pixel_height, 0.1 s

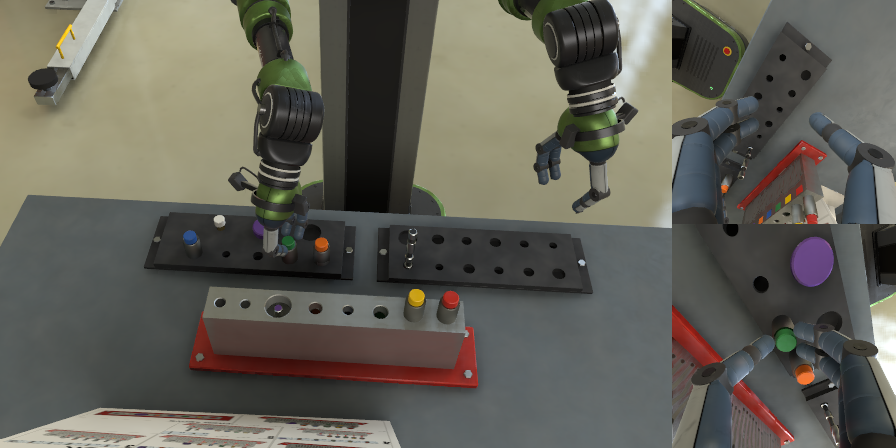R -81 790 621, 4 99 10, 40 -11 91, 20, tips 0 -18 146, 12 18 147, -12 19 146. L 344 674 629, 0 100 0, 43 0 -90, 50, tips 0 34 146, 12 -33 147, -12 -33 147. Base. Camera 861, 0 77 64, 100 0 0

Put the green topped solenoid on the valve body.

R286240067500500500491t500506500i500495500m500497500 L564187187500500500501t500500500i500500500m500500500 B500500500
